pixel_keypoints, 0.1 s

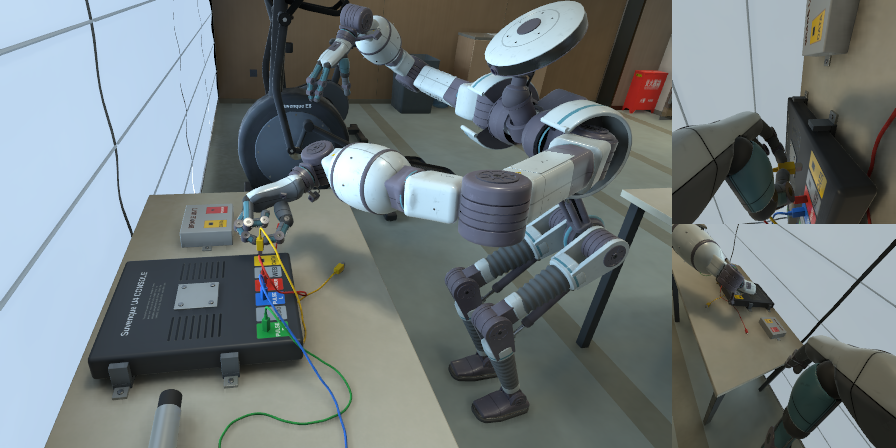R -14 -431 1506, -5 88 48, -73 30 -61, 119, tips 21 -14 152, 30 130 154, 6 130 154. L -167 42 993, -7 88 -47, 98 14 13, 1, tips 25 -43 133, 29 -72 136, 9 -56 79. Base. Camera 635, 5 -88 -48

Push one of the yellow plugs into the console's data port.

R496247500510301500479308500t500500500i500500500m500500500 L428462507427533507420532506t504482491i501518488m500501501 B500500500
